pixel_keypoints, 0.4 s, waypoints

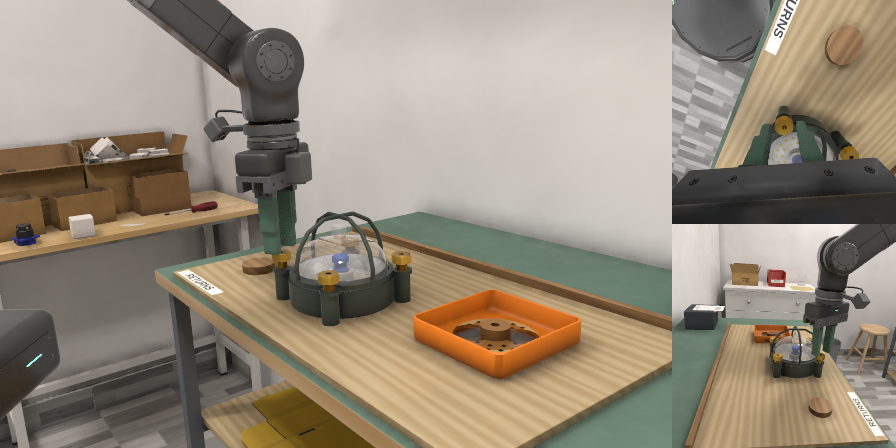R -72 21 797, 5 97 24, 40 -24 89, 31. Camera 298, -5 -97 -24

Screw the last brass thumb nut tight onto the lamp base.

R438395503444535519444529487
